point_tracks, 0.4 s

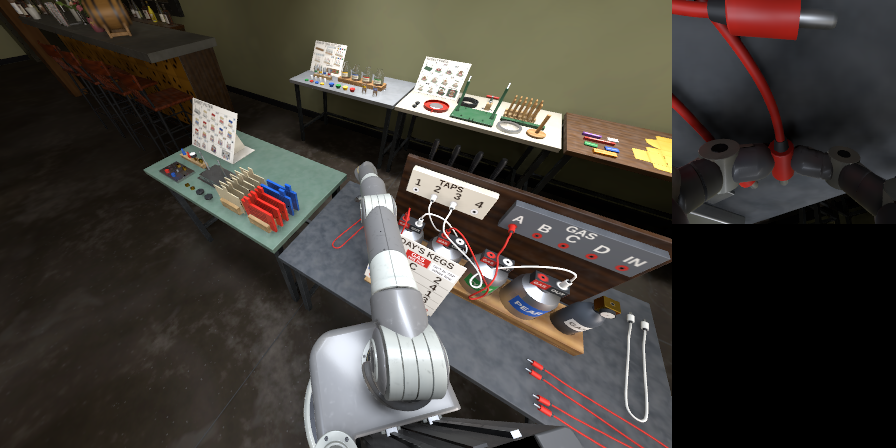R 239 -93 1238, 37 50 78, -23 -77 60, 10, tips 0 -19 157, 30 120 160, 0 14 160, -30 104 173. Base. Camera 1668, 0 -64 -77
0: (373.1, 193.0, 1.144)
1: (379.1, 208.1, 1.229)
2: (377.3, 204.2, 1.247)
3: (0.000, -0.019, 0.157)
4: (0.030, 0.120, 0.160)
5: (0.000, 0.014, 0.160)
6: (-0.030, 0.104, 0.173)
base: (0.000, 0.000, 0.000)

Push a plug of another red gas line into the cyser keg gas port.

0: (374.0, 187.5, 1.114)
1: (380.2, 203.0, 1.200)
2: (378.9, 200.4, 1.213)
3: (0.000, -0.011, 0.153)
4: (0.030, 0.107, 0.169)
5: (0.000, -0.001, 0.152)
6: (-0.030, 0.106, 0.172)
